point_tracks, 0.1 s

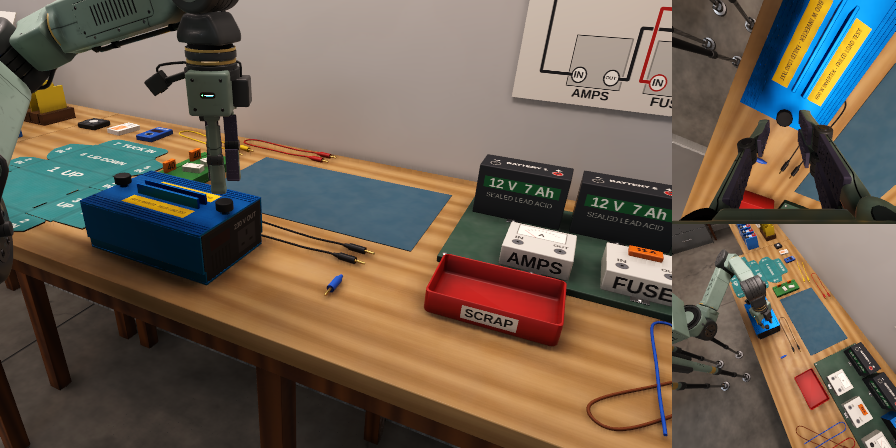R -162 -70 712, -2 89 46, -3 -46 89, 36. Base. Camera 1209, 3 -89 -45
0: (213.0, 87.4, 0.657)
1: (216.7, 180.9, 0.687)
2: (223.6, 166.2, 0.737)
base: (0.000, 0.000, 0.000)

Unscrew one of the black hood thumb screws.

0: (213.5, 94.3, 0.661)
1: (216.1, 187.0, 0.691)
2: (225.1, 172.0, 0.741)
